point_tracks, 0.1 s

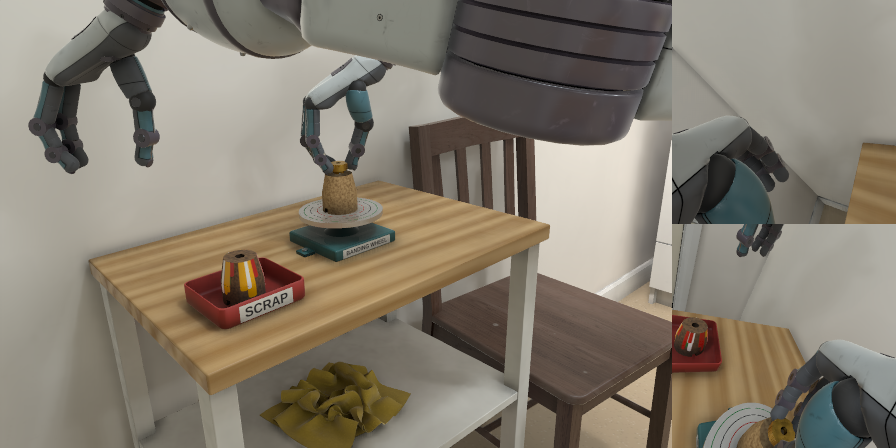R 3 -103 902, 5 95 32, -100 4 3, 15, tips 16 38 152, 33 76 155, 5 71 154. L -282 -88 690, 6 94 33, 100 -3 -9, 66, tips 22 -15 153, 30 -101 154, 6 -101 155. Camera 347, -5 -94 -34
0: (333.3, 83.3, 0.864)
1: (348.0, 158.8, 0.902)
2: (326.3, 159.8, 0.903)
3: (0.016, 0.038, 0.152)
4: (0.033, 0.076, 0.155)
5: (0.005, 0.071, 0.154)
10: (87.9, 50.8, 0.651)
11: (140.8, 150.6, 0.686)
12: (74.5, 153.2, 0.694)
13: (0.022, -0.015, 0.153)
14: (0.030, -0.101, 0.154)
15: (0.006, -0.101, 0.155)

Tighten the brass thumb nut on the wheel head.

0: (332.7, 82.1, 0.861)
1: (341.9, 158.6, 0.897)
2: (330.4, 158.0, 0.905)
3: (0.027, 0.073, 0.138)
4: (0.030, 0.052, 0.145)
5: (0.007, 0.060, 0.148)
10: (87.4, 49.9, 0.649)
11: (140.1, 150.0, 0.685)
12: (74.1, 152.5, 0.693)
